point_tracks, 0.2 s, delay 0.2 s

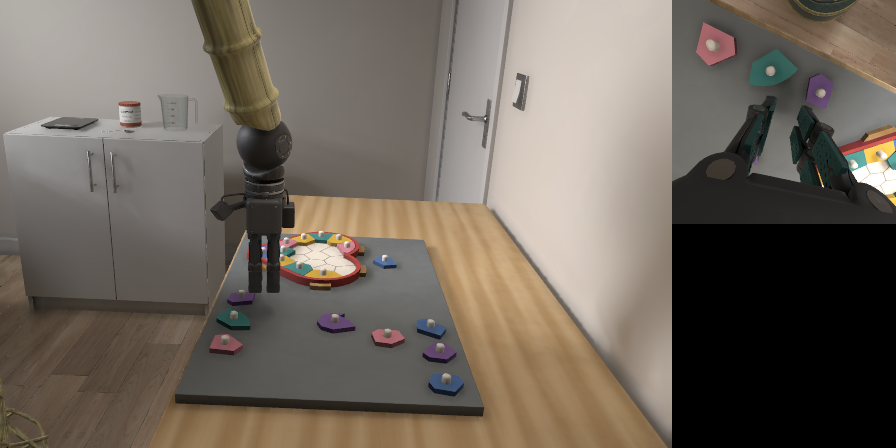R -121 90 1019, -4 94 33, -9 -34 94, 30. Base. Camera 1310, 4 -94 -33
0: (263.5, 208.8, 0.979)
1: (263.2, 282.3, 0.996)
2: (263.7, 269.9, 1.043)
base: (0.000, 0.000, 0.000)

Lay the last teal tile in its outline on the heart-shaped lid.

0: (243.1, 226.4, 0.952)
1: (242.7, 301.7, 0.968)
2: (243.8, 288.3, 1.015)
